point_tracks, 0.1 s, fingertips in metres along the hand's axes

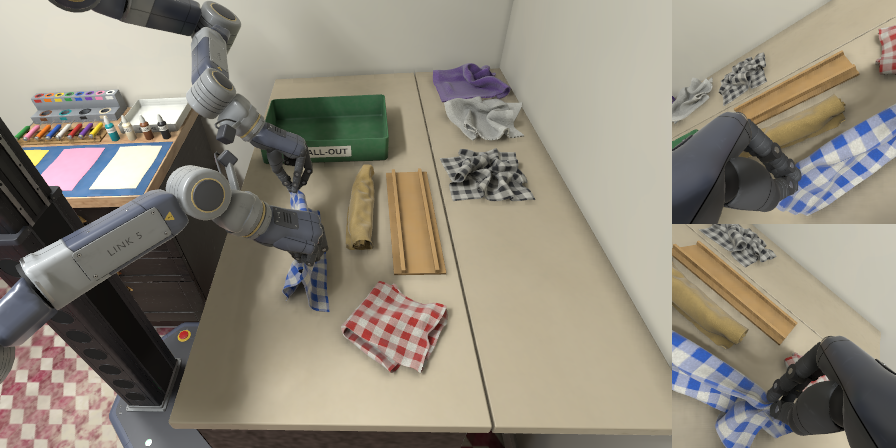R -54 54 720, 9 62 78, 98 -19 4, 0, tips 14 40 125, 24 50 126, 6 51 125, -10 43 56, -22 42 51. L -85 -79 860, 12 79 60, -99 15 0, 0, tips 14 -40 125, 23 -46 124, 6 -53 126, -10 -43 56, -22 -42 50. Base. Camera 641, -7 -72 -70
0: (292.4, 209.1, 0.627)
1: (298.1, 255.0, 0.720)
2: (309.5, 252.8, 0.721)
3 thumb: (0.014, 0.040, 0.125)
4 index: (0.024, 0.050, 0.126)
5 middle: (0.006, 0.051, 0.125)
6 ring: (-0.010, 0.043, 0.056)
7 little: (-0.022, 0.042, 0.051)
10: (282.2, 131.2, 0.788)
11: (289.0, 185.4, 0.860)
12: (298.5, 183.9, 0.860)
13 thumb: (0.014, -0.040, 0.125)
14 index: (0.023, -0.046, 0.124)
15 middle: (0.006, -0.053, 0.126)
16 ring: (-0.010, -0.043, 0.056)
17 little: (-0.022, -0.042, 0.050)
base: (0.000, 0.000, 0.000)

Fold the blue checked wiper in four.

0: (284.7, 216.5, 0.635)
1: (291.7, 260.9, 0.728)
2: (303.0, 258.6, 0.729)
3 thumb: (0.017, 0.060, 0.118)
4 index: (0.021, 0.040, 0.122)
5 middle: (0.005, 0.043, 0.121)
6 ring: (-0.011, 0.042, 0.056)
7 little: (-0.021, 0.042, 0.051)
10: (276.3, 137.7, 0.796)
11: (283.6, 190.9, 0.868)
12: (293.1, 189.5, 0.868)
13 thumb: (0.016, -0.059, 0.118)
14 index: (0.021, -0.040, 0.122)
15 middle: (0.006, -0.043, 0.121)
16 ring: (-0.010, -0.043, 0.055)
17 little: (-0.021, -0.042, 0.050)
